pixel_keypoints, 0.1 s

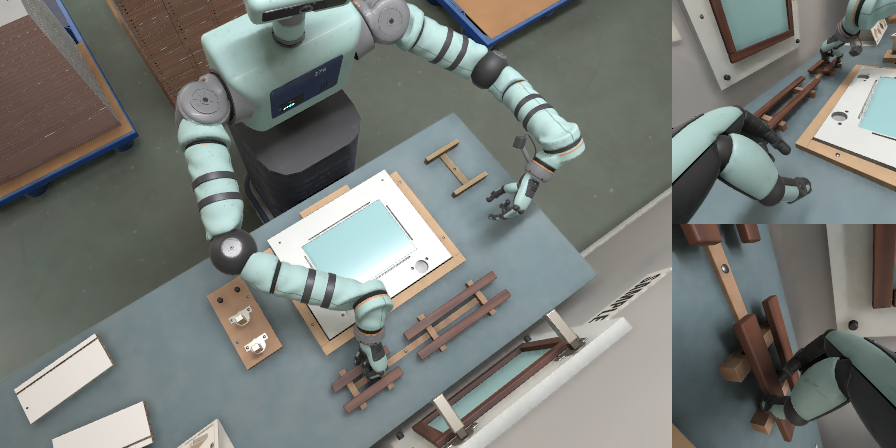R 58 325 939, -42 56 72, 56 78 -28, 7, tips 13 25 104, 14 53 105, 5 37 56. L 371 -39 993, -59 27 76, 2 -94 34, 18, tips 13 -18 104, 13 -61 105, 5 -37 62. Base. Camera 1027, 0 -34 -94

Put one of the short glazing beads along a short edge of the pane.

R552683490521705490527717492t501512497i501488496m500500498 L702449500653461501655487499t500500500i500500500m500500500 B500500500
